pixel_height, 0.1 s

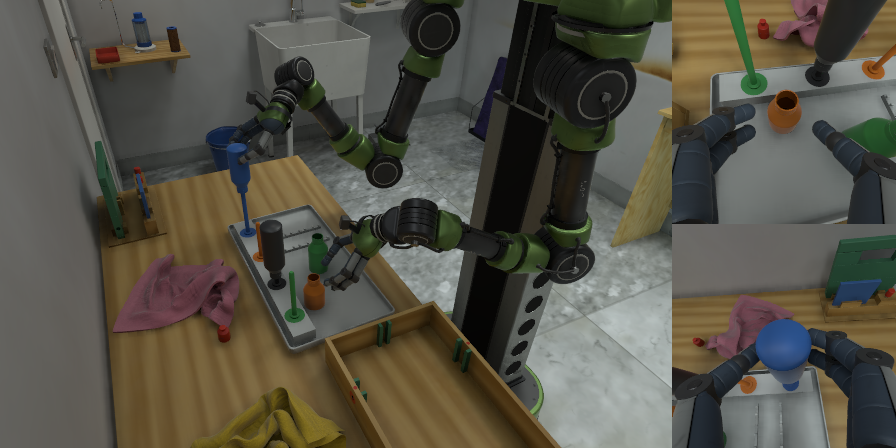R -230 522 1021, -71 62 -34, -44 0 90, 41, tips 0 -29 145, 12 29 146, -12 30 147. L -15 689 790, -69 71 -14, -20 0 98, 56, tips 0 37 145, 12 -36 146, -12 -36 146. Base. Camera 786, 0 58 81, 100 0 0

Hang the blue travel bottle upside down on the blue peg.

R241172212500500500485t500510498i500492498m500491498 L329270097500500500501t500500500i500500500m500500500 B500500500
